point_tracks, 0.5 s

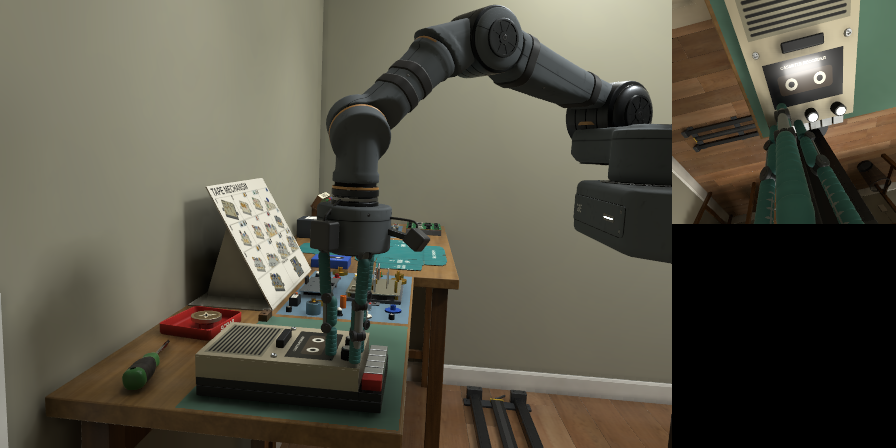R 17 170 769, -4 99 13, -36 -14 92, 32. Base. Camera 350, 3 -99 -13
0: (351.1, 260.7, 0.753)
1: (354.5, 352.4, 0.745)
2: (340.4, 339.5, 0.793)
base: (0.000, 0.000, 0.000)

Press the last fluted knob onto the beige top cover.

0: (352.8, 220.8, 0.746)
1: (362.2, 317.3, 0.720)
2: (336.8, 298.7, 0.805)
